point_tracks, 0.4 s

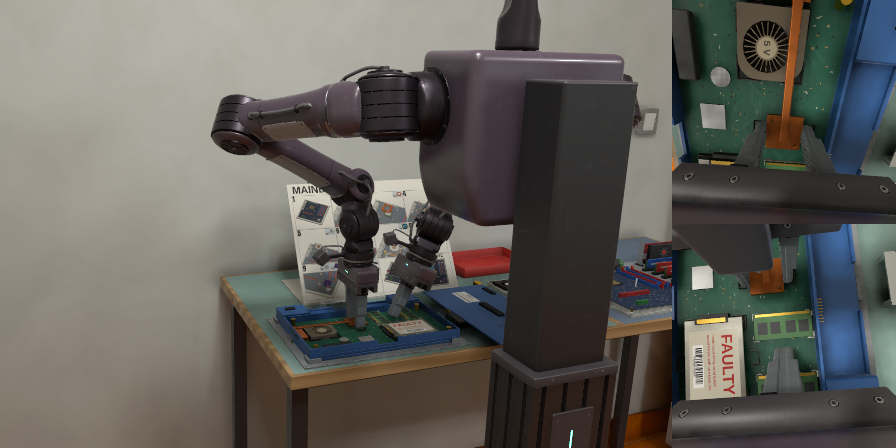R 130 193 1498, -42 91 6, -37 -23 90, 0. L 42 201 1450, -3 97 24, -37 -23 90, 39. Base. Camera 570, 2 -97 -24
0: (416.7, 261.2, 1.491)
1: (395.6, 311.7, 1.489)
2: (391.6, 308.6, 1.507)
10: (356.4, 263.1, 1.421)
11: (349.1, 311.8, 1.476)
12: (359.9, 321.7, 1.423)
base: (0.000, 0.000, 0.000)

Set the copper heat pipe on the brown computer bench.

0: (416.6, 264.1, 1.493)
1: (395.8, 314.6, 1.492)
2: (391.8, 311.5, 1.510)
10: (354.4, 248.2, 1.415)
11: (348.7, 298.3, 1.467)
12: (357.1, 306.2, 1.422)
